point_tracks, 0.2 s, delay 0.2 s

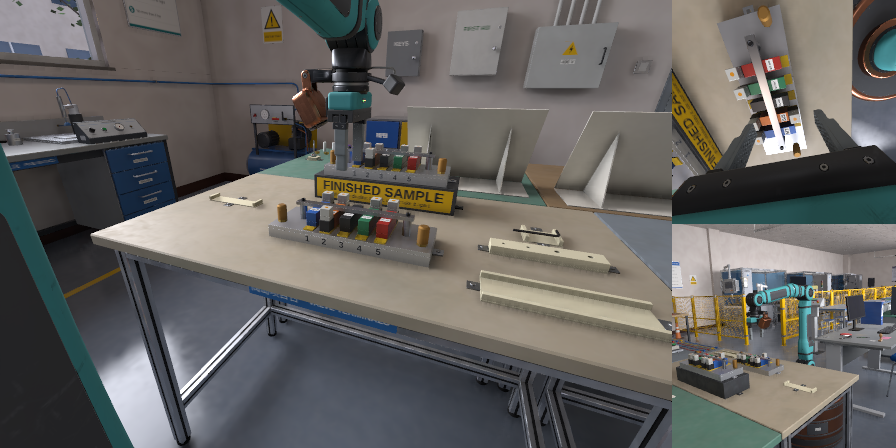R 28 -127 600, 0 92 40, -38 37 -85, 80. Base. Camera 1107, 1 -92 -39
0: (350.4, 91.4, 0.552)
1: (357.2, 153.5, 0.643)
2: (339.8, 163.4, 0.558)
base: (0.000, 0.000, 0.000)

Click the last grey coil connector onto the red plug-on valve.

0: (347.4, 94.9, 0.552)
1: (354.3, 156.6, 0.643)
2: (336.4, 166.7, 0.557)
